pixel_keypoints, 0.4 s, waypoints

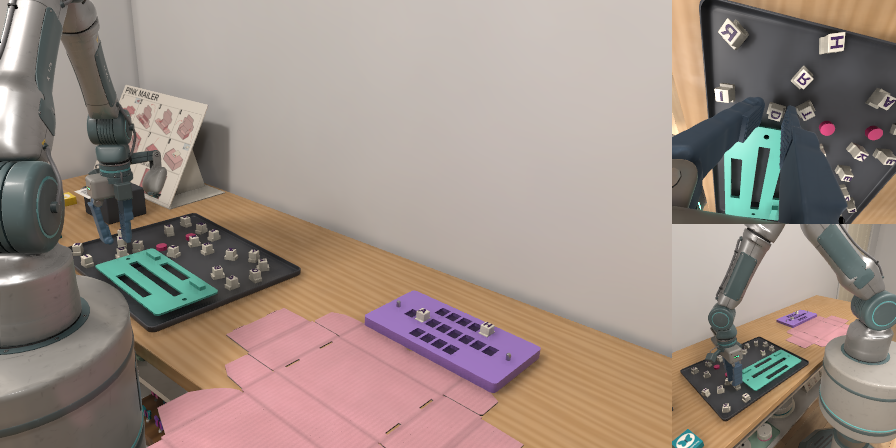R -475 27 1371, -2 93 37, 79 -22 58, 26. Base. Camera 1371, 2 -92 -38

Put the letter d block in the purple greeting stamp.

R283444501279523501299516501
